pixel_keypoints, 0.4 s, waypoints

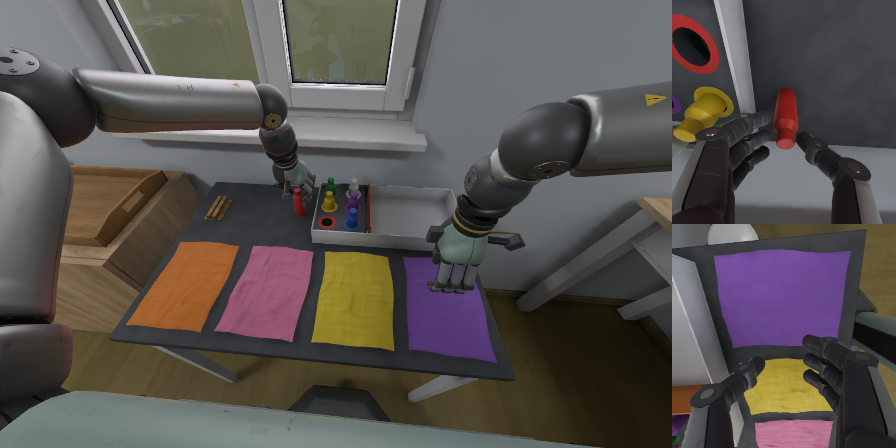R 219 99 489, 0 67 74, -9 74 -66, 43, tips 0 -31 145, 23 29 147, 0 30 147, -23 29 147. L -119 -102 719, 3 38 93, -100 -7 6, 29, tips 0 23 145, 23 -24 146, 0 -23 146, -23 -24 146. Base. Head 5 48. Camera 571, 0 -67 -75

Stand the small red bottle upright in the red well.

R625515501600548505607591496t500500500i500500500m500500500r500500500 L452416500455450499466450500t500493500i500509500m500510500r500509500 B500500500 E499500
